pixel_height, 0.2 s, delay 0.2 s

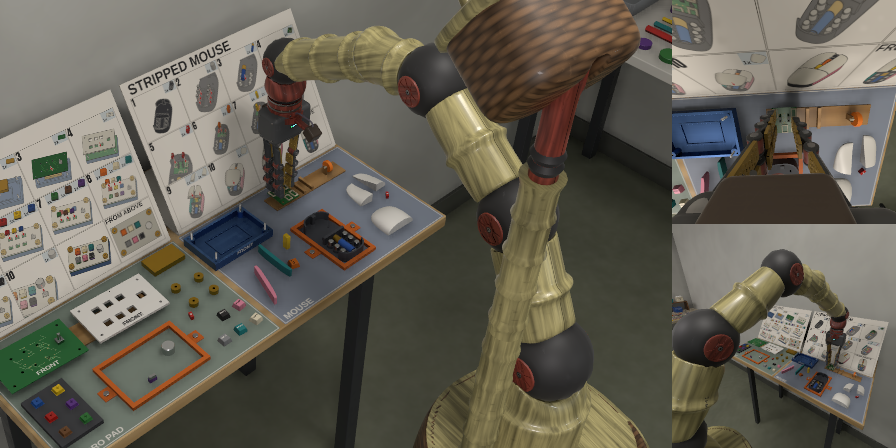R -30 1280 1539, 0 100 0, 71 0 70, 24. Base. Camera 1327, 4 67 74, 100 -6 0

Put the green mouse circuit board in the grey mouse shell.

R281183040500500500485
